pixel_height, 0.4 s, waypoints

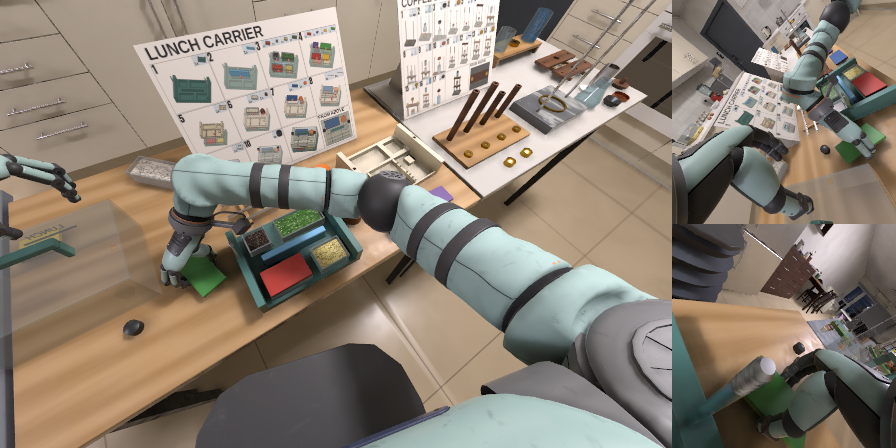R -239 486 167, 0 100 0, -64 0 -77, 47, tips 13 7 104, 17 67 105, 3 67 105. L -361 294 175, 0 100 0, -53 0 -85, 57, tips 13 -4 105, 18 -74 105, 4 -74 105. Base. Camera 507, 6 86 50, 100 -7 0

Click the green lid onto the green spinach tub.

R185253081500510500485t501520497i500488498m500492498 L040211213500500500499t500500500i500500500m500500500 B500500500
